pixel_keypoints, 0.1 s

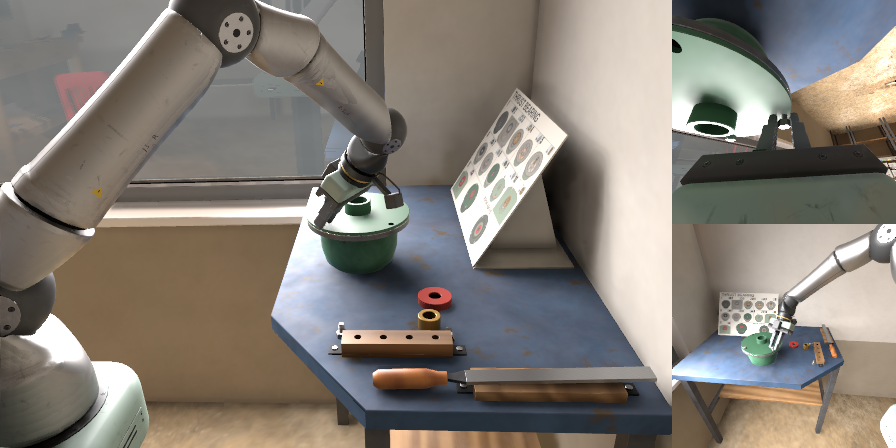R -21 -11 1060, -43 62 65, -57 36 -73, 18. Camera 553, -5 -91 -41

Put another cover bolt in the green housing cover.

R517425500493486498483495502
